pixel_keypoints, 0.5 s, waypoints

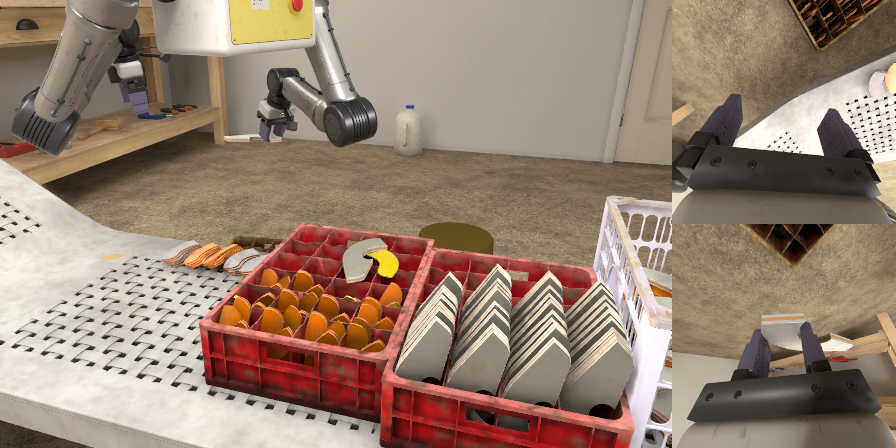R -191 -267 1584, -28 72 63, -75 25 -61, 39. L -504 -307 1347, 4 86 51, 52 42 -75, 94. Base. Camera 825, 0 -93 -37

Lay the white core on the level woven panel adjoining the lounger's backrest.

R443311500442362498428366502 L288244500305325500295309500 B501493578
